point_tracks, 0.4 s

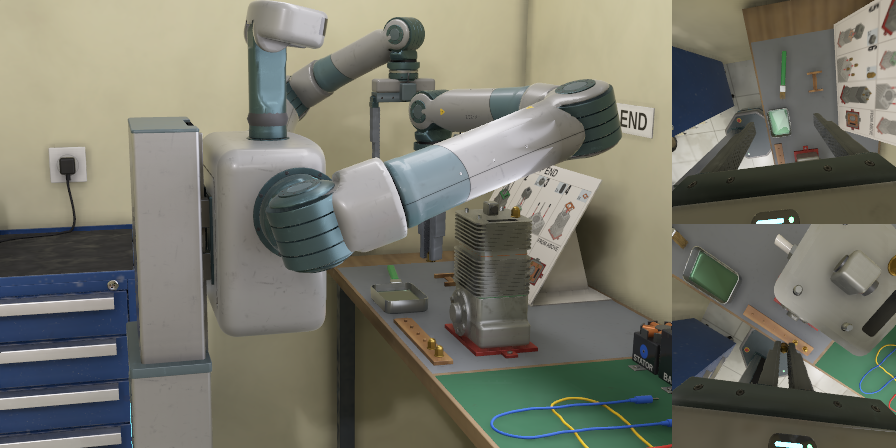R 174 51 1671, 0 98 21, 63 16 -76, 13. L 144 -147 1982, 0 98 21, 98 -5 21, 108. Base. Camera 1428, 0 -98 -21
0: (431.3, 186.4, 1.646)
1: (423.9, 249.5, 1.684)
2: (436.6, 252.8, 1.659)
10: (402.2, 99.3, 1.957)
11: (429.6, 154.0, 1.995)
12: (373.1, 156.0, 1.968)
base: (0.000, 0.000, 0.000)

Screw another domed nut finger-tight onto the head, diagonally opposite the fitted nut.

0: (454.6, 127.3, 1.660)
1: (447.7, 192.0, 1.689)
2: (458.1, 192.8, 1.680)
10: (402.1, 99.4, 1.957)
11: (429.5, 154.1, 1.995)
12: (373.0, 156.1, 1.968)
